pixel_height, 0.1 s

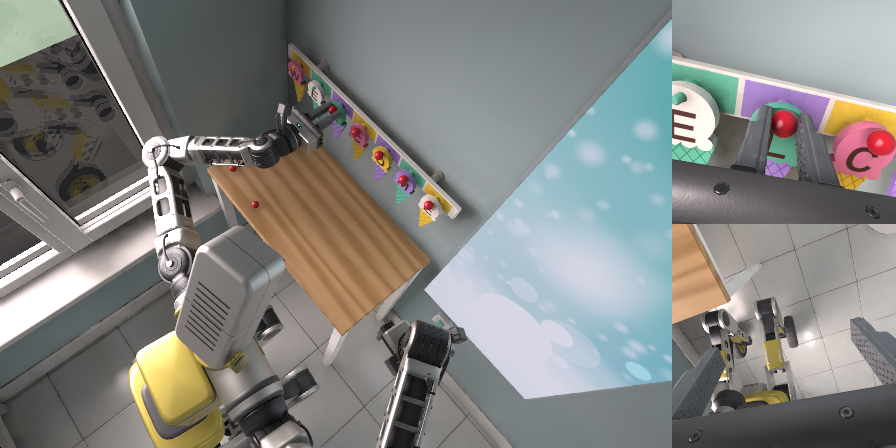R 198 891 121, 0 100 0, 54 0 -84, 110. L 59 868 725, 77 0 64, 64 0 -77, 22. Base. Camera 1178, 7 90 43, 100 -8 0

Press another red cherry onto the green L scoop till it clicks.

L333109310500500500479 B500500500
